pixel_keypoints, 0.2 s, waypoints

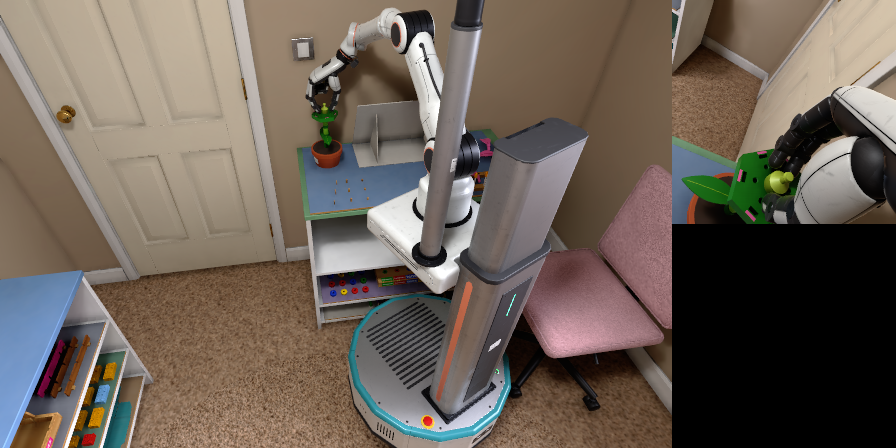R -44 -465 1638, 3 75 66, -100 0 4, 28, tips 21 41 176, 34 91 178, 9 91 178, -14 57 93, -31 55 85. Base. Camera 1766, -4 -74 -67

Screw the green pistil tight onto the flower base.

R486280501492324501483324501t501501500i500499500m500499500r500499500l501500500 B500500500
